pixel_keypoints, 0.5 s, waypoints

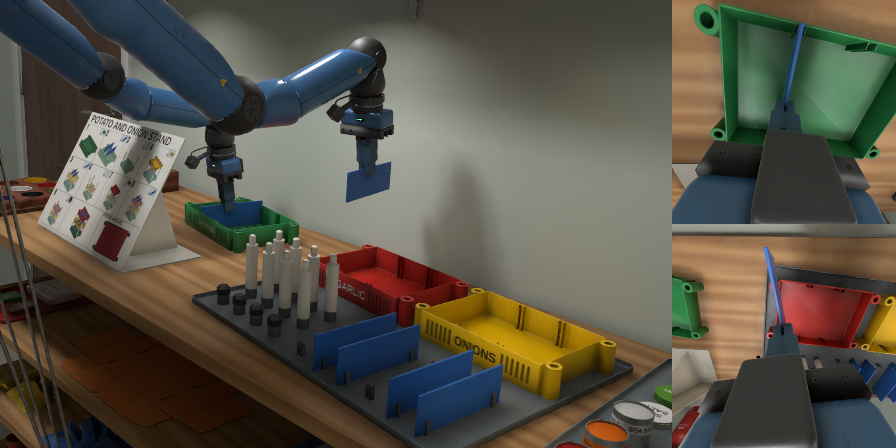R 63 -110 1494, 2 92 38, 83 19 -52, 3. L -266 -45 1833, 6 94 34, 56 25 -79, 3. Base. Camera 527, 6 -96 -27

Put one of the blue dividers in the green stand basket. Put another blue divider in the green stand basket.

R530330500526416499534418501 L386402500396475495388469505 B500500500
